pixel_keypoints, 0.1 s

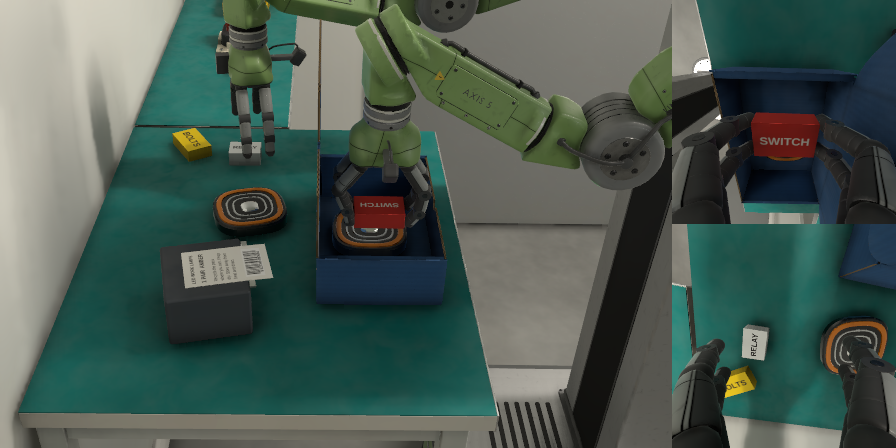R -140 -162 1372, -2 82 57, 22 56 -80, 126, tips 18 -74 147, 18 74 146, -18 74 147, -18 -74 146. L 60 -20 1131, -2 76 65, -100 -1 -2, 64, tips 18 41 147, 18 -39 146, -18 -39 146, -18 41 146. Base. Camera 749, 2 -82 -57

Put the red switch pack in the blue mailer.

R413255500t500500500i500500500m500499500r500501500 L546378503517483503566484502t500489499i500517497m500517497r500482498 B500500500
